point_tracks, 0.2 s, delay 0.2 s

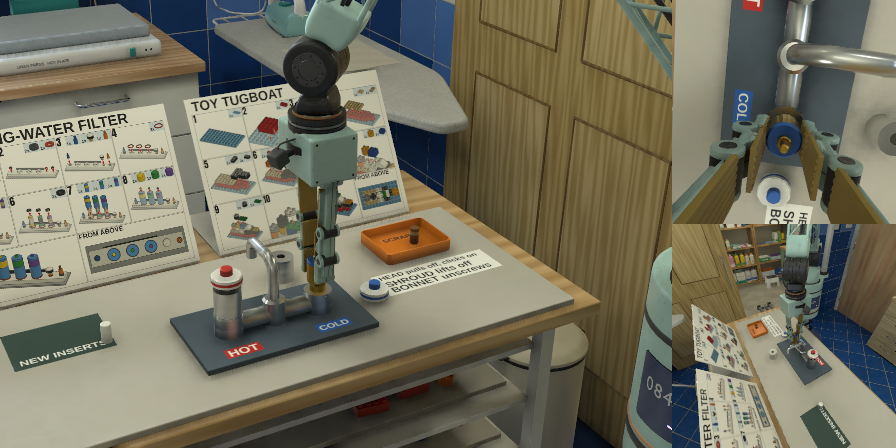R -30 62 1617, 0 90 44, -48 -39 79, 33. Camera 886, 1 -90 -44
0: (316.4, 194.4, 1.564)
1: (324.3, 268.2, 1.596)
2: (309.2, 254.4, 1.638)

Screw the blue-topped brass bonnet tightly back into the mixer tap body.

0: (316.6, 201.6, 1.570)
1: (322.8, 273.6, 1.606)
2: (310.4, 262.2, 1.640)
